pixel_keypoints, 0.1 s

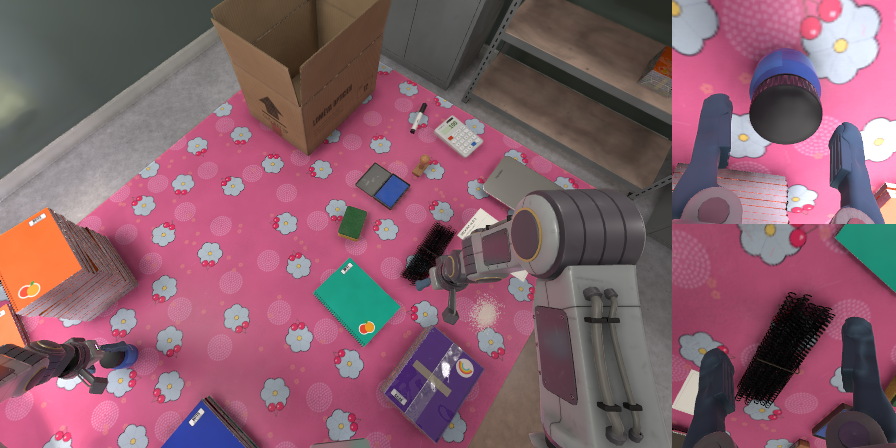R 244 143 732, 0 36 93, -100 9 -3, 72. L -552 319 730, 0 36 93, -78 58 -23, 65. Base. Camera 1297, 0 -36 -93

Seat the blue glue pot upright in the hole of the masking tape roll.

R618571500 L236701527260714524290681521 B500500500
